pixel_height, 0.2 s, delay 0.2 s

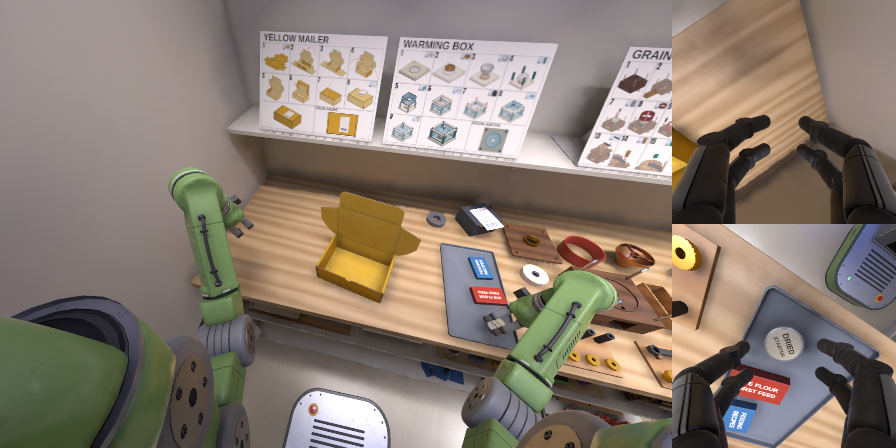R 496 683 230, -4 99 11, -95 0 -32, 74, tips 18 -45 146, 18 45 146, -18 45 146, -18 -45 146. L -299 501 462, -10 87 49, -68 -42 60, 30, tips 18 23 146, 18 -23 146, -18 -24 146, -18 23 147. Base. Head 10 48. Camera 741, 0 74 67, 100 0 0

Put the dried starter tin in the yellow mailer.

R504319058500452500501t500500500i500500500m500500500r500500500 L237220240t500500501i500500500m500499500r500500500 B500500500
